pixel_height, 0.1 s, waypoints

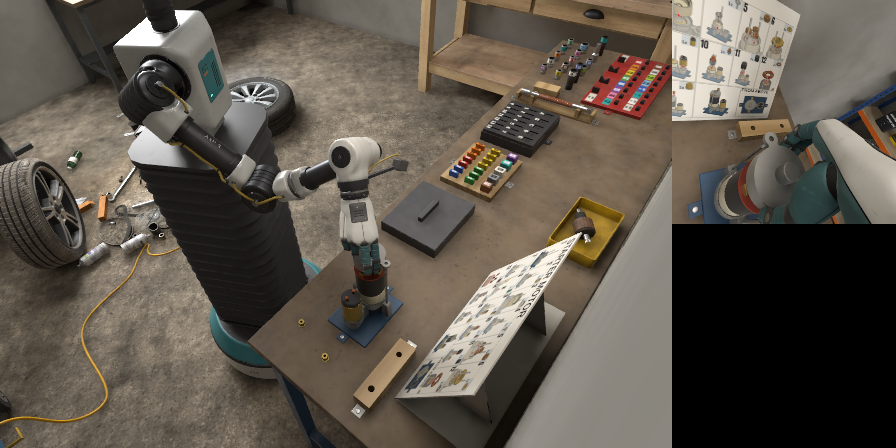R -2 764 611, 0 100 0, 9 0 -100, 66, tips 15 8 125, 24 88 126, 6 88 125, -10 42 56, -22 42 51. Base. Camera 970, -7 73 68, 100 10 0

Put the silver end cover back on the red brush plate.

R368254203500499500486t502527497i499487500m500486498r500500500l501499501 B499500500
